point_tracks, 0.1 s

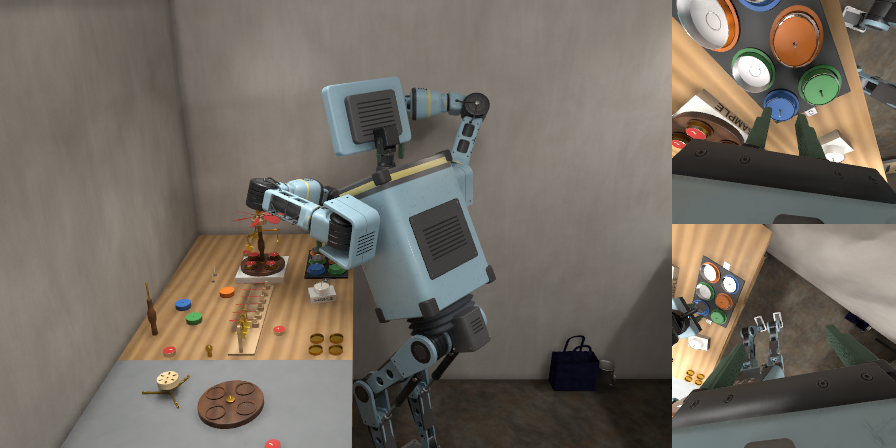R 213 -255 2175, 3 93 37, 74 -27 62, 110. L -50 98 2113, -16 96 23, 66 28 -70, 34. Base. Camera 1779, -3 -93 -38
0: (390.0, 127.0, 2.130)
1: (378.2, 160.9, 2.135)
2: (400.7, 154.3, 2.216)
10: (326.6, 218.5, 2.085)
11: (326.4, 251.2, 2.094)
12: (317.2, 246.8, 2.132)
base: (0.000, 0.000, 0.000)

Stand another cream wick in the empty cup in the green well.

0: (390.0, 127.0, 2.130)
1: (378.2, 160.9, 2.135)
2: (400.8, 154.2, 2.215)
10: (317.1, 222.0, 2.038)
11: (319.9, 255.2, 2.052)
12: (309.3, 251.3, 2.086)
